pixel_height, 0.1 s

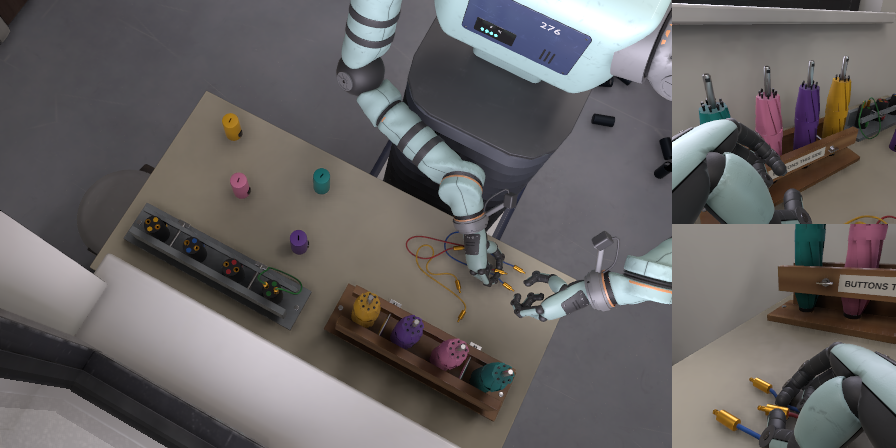R 343 1311 291, 66 70 -27, -38 0 -92, 0, tips 15 28 91, 16 45 92, 6 37 57. L 328 1132 225, -55 71 44, 62 0 78, 8, tips 15 -25 90, 15 -54 91, 5 -36 62. Base. Camera 1312, 2 96 28, 100 -2 0

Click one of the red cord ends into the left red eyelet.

R498272009500500500504t500497500i499507500m500500504 L518288181500500500501t500500500i500500500m500500500 B500500500
